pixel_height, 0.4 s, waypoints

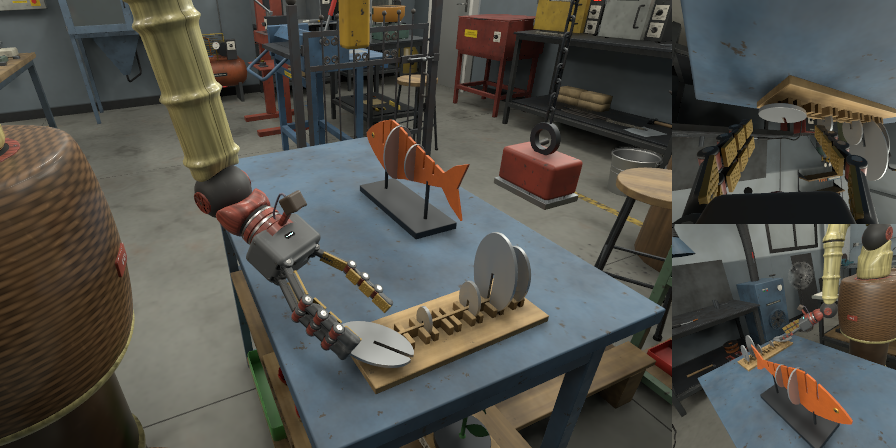R 24 395 430, 72 47 -51, 56 4 83, 87. Base. Camera 459, -2 50 87, 100 3 0

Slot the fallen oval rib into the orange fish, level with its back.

R361327052485492467500
